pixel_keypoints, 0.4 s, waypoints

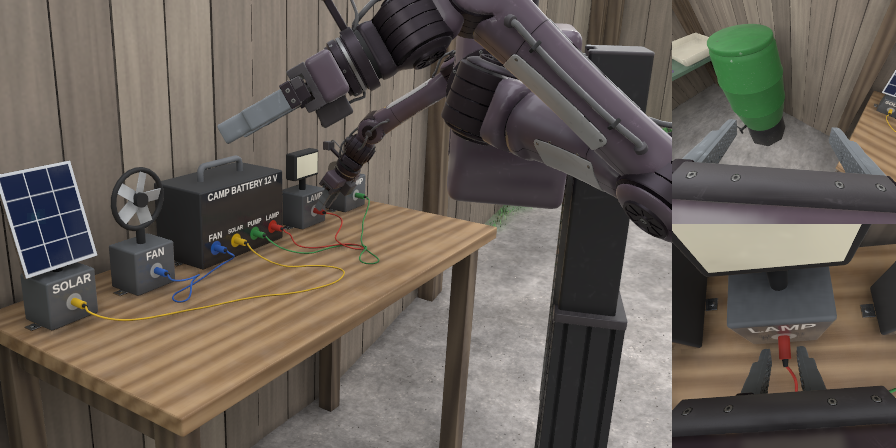R -34 -56 1997, -47 69 56, 57 -25 78, 30. L -101 -104 763, -87 48 10, 2 -18 98, 110. Base. Camera 635, 2 -95 -31

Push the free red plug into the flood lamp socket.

R524399476495451471511442483 L504271499415350499397358499 B500500500
